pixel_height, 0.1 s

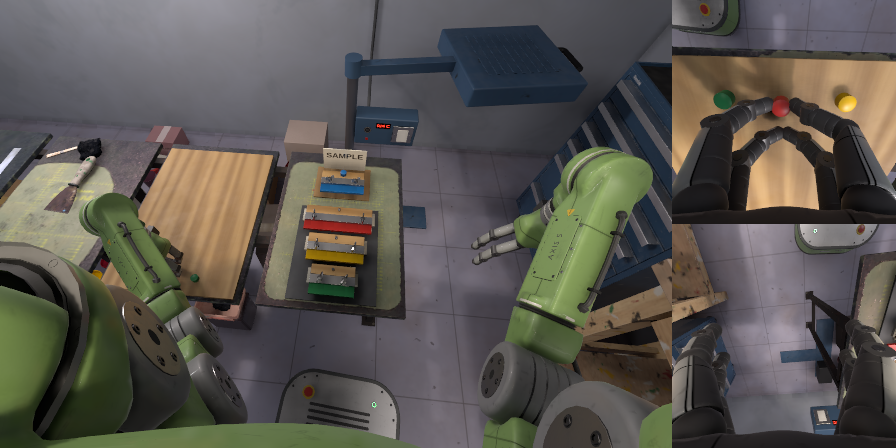R 374 574 274, 0 100 0, -99 0 17, 126, tips 18 -74 147, 18 74 147, -18 74 147, -18 -74 147. L -447 744 327, 0 100 0, -100 0 10, 14, tips 18 12 146, 18 -18 146, -18 -6 146, -18 5 146. Base. Camera 778, 0 85 53, 100 0 0

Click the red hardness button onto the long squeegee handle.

R512257204 L167258072500500500486t500494497i500510497m500509495r500491496 B500500500
